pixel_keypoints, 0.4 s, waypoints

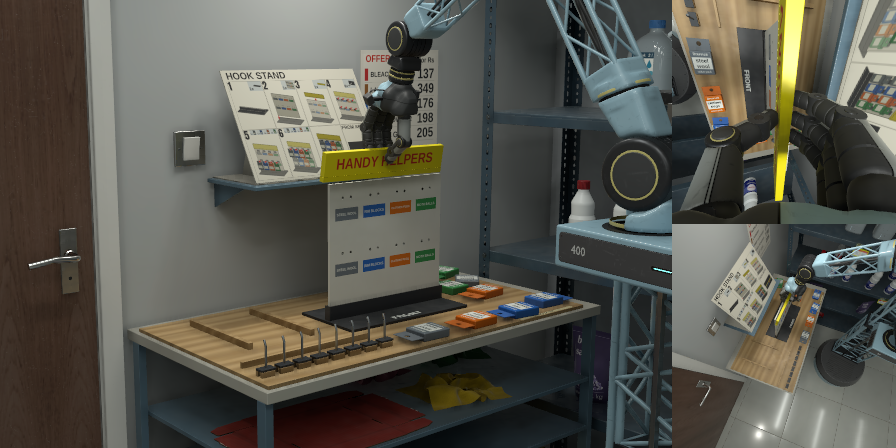R 119 -174 2370, -17 90 39, -59 -42 69, 10, tips 0 -18 176, 30 15 178, 0 15 178, -30 14 178. Base. Camera 658, 0 -98 -17

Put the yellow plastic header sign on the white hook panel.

R563317515556389517551384514t500516493i500493497m500492498r500492497 B501500500
